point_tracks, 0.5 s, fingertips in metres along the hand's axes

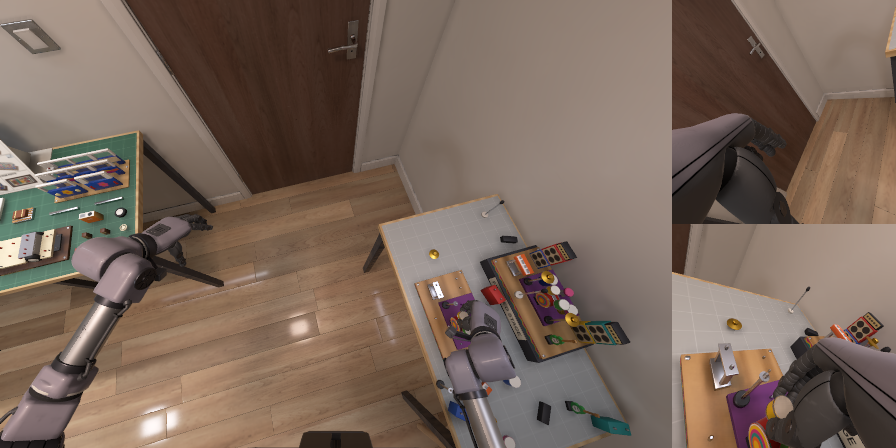R 381 273 759, 0 36 93, 57 -77 30, 19, tips 15 28 125, 22 62 126, 5 62 125, -12 42 56, -28 40 51. L -392 55 705, 0 36 93, -38 86 -34, 96, tips 15 12 123, 26 -105 124, 5 -106 125, -16 -106 122, -40 -102 103. Base. Head 0 69. Camera 1707, 0 -36 -93
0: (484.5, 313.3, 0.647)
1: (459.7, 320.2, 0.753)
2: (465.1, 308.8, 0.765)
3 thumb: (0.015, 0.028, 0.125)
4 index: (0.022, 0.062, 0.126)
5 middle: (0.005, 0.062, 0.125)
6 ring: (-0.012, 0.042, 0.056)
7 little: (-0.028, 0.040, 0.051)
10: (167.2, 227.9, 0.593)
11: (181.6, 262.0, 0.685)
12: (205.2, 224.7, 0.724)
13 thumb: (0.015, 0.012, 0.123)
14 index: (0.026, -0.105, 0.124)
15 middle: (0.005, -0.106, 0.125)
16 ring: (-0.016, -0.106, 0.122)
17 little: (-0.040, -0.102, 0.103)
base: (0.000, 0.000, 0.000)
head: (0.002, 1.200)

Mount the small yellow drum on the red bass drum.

0: (483.7, 313.4, 0.651)
1: (460.1, 318.1, 0.759)
2: (463.5, 311.0, 0.766)
3 thumb: (0.017, 0.041, 0.122)
4 index: (0.021, 0.055, 0.124)
5 middle: (0.005, 0.058, 0.124)
7 little: (-0.027, 0.040, 0.051)
